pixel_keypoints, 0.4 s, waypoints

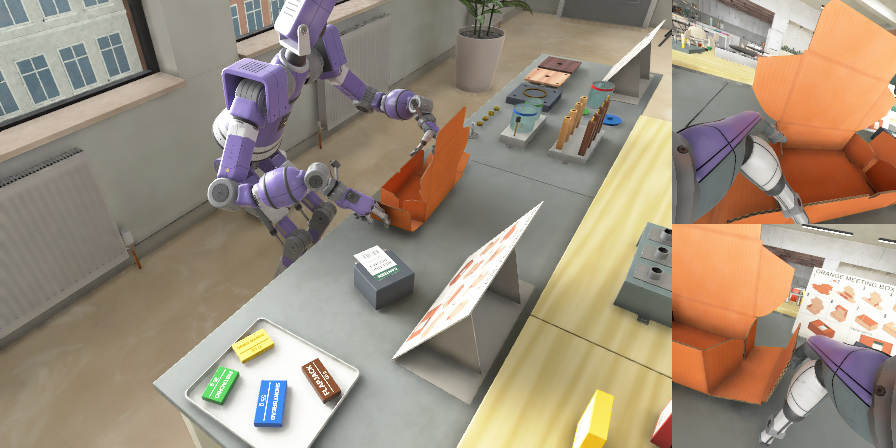R 111 -16 1430, 38 58 72, 80 18 -57, 96, tips 15 -9 124, 22 103 125, 6 102 126, -10 40 66. L 327 -230 1627, -36 92 -15, -87 -28 41, 96, tips 14 18 120, 23 -97 127, 6 -106 125, -10 -40 66. Base. Camera 925, -3 -78 -62

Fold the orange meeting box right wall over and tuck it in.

R530422505526463497556470501t500500501i502499499m500500500r500500500 L603357500576396501608408501t499497500i495488495m502503501r500500500 B500500500
